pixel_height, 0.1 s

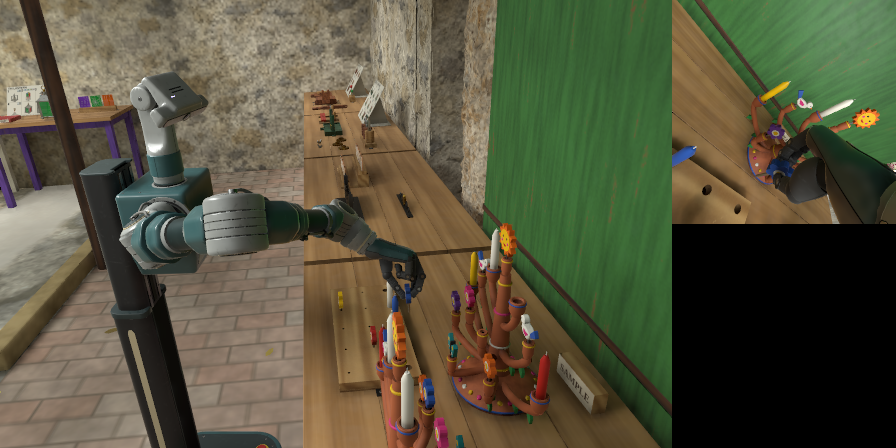R 122 575 921, 22 93 -30, 97 -22 5, 6, tips 15 36 124, 23 58 125, 6 57 125, -10 43 56, -22 41 51. Base. Camera 759, -2 40 92, 100 6 0

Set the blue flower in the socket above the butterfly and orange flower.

R420293205499500499494t502515494i499493497m500493497r500499500l500500500
